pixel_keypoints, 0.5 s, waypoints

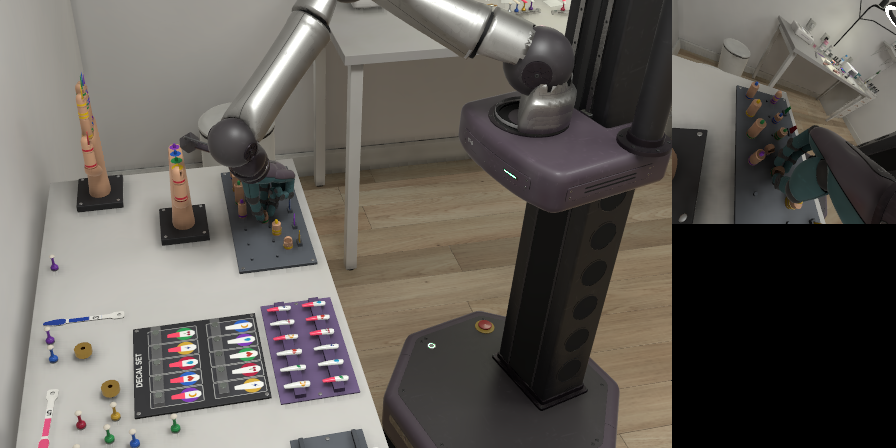R -132 -22 1466, -1 81 58, 40 -53 75, 7, tips 16 36 124, 23 59 125, 7 57 126, -10 40 63, -21 40 57. Base. Camera 1629, 1 -81 -58

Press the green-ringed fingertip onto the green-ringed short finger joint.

R424395500425484502430476498t500507498i499497499m499495498r500501494l500501496
